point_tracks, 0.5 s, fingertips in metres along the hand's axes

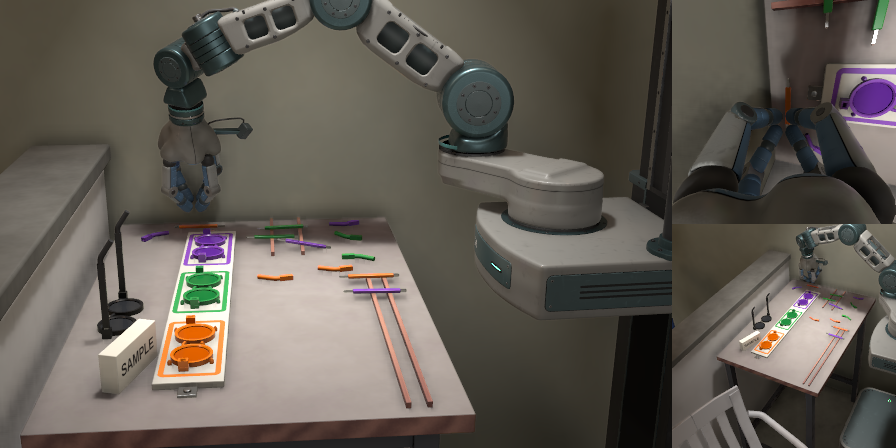R -254 -45 1566, -1 84 54, -66 40 -64, 14, tips 0 -16 157, 16 0 158, 0 16 158, -16 0 157. Base. Camera 494, 0 -95 -31
0: (187.8, 138.3, 1.501)
1: (200.3, 194.5, 1.577)
2: (185.9, 201.7, 1.555)
3 thumb: (0.000, -0.016, 0.157)
4 index: (0.016, 0.000, 0.158)
5 middle: (0.000, 0.016, 0.158)
6 ring: (-0.016, 0.000, 0.157)
base: (0.000, 0.000, 0.000)

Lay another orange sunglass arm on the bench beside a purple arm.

0: (189.9, 145.6, 1.506)
1: (202.0, 201.2, 1.582)
2: (187.6, 208.5, 1.561)
4 index: (0.017, 0.000, 0.158)
5 middle: (0.000, 0.017, 0.158)
6 ring: (-0.016, 0.000, 0.158)
